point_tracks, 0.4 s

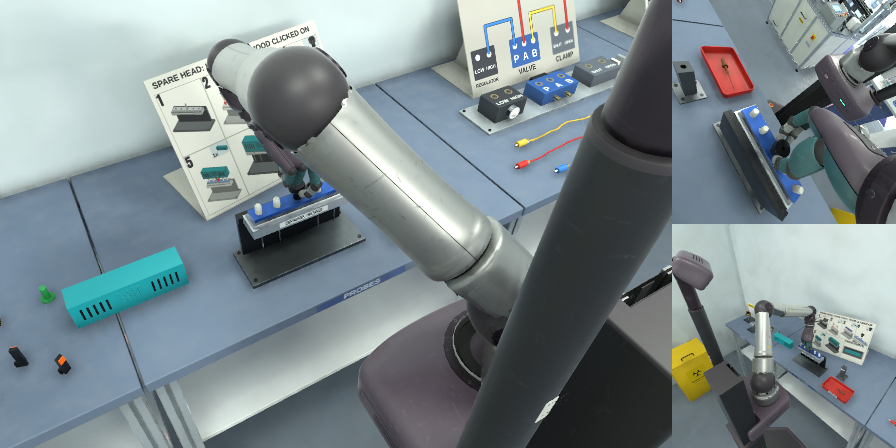R -70 -72 953, -8 66 74, 87 41 -28, 22, tips 14 28 124, 24 64 125, 6 65 125, -10 43 56, -22 41 51. Base. Camera 1657, 1 -70 -71
0: (297.5, 130.0, 0.864)
1: (286.0, 178.5, 0.959)
2: (305.7, 187.7, 0.947)
3: (0.014, 0.028, 0.124)
4: (0.024, 0.064, 0.125)
5: (0.006, 0.065, 0.125)
6: (-0.010, 0.043, 0.056)
7: (-0.022, 0.041, 0.051)
base: (0.000, 0.000, 0.000)

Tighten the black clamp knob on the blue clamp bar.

0: (294.9, 130.7, 0.861)
1: (291.7, 178.6, 0.959)
2: (298.7, 187.9, 0.945)
3: (0.016, 0.044, 0.120)
4: (0.023, 0.059, 0.124)
5: (0.006, 0.058, 0.123)
6: (-0.010, 0.042, 0.056)
7: (-0.021, 0.041, 0.051)
